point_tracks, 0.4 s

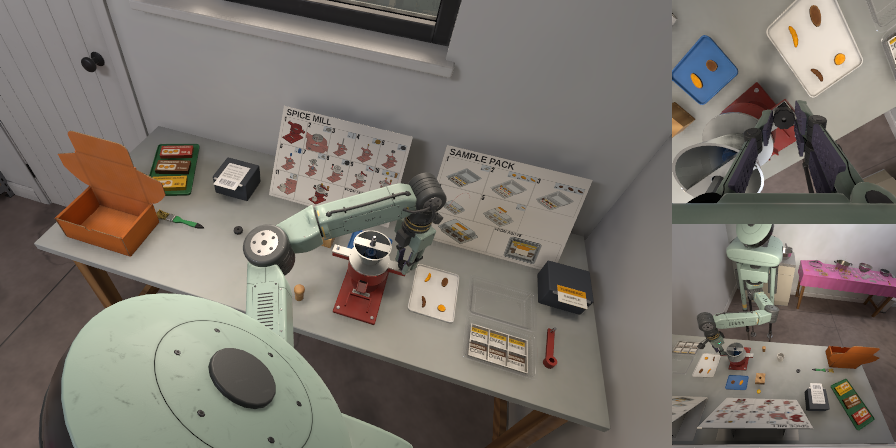R 181 97 1082, -7 67 74, 57 64 -52, 27. Base. Camera 1004, 7 -67 -74
0: (413.6, 230.1, 0.993)
1: (398.2, 253.8, 1.094)
2: (410.1, 266.2, 1.070)
base: (0.000, 0.000, 0.000)

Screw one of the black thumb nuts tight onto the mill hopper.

0: (413.3, 229.9, 0.993)
1: (396.8, 252.3, 1.098)
2: (410.9, 267.4, 1.067)
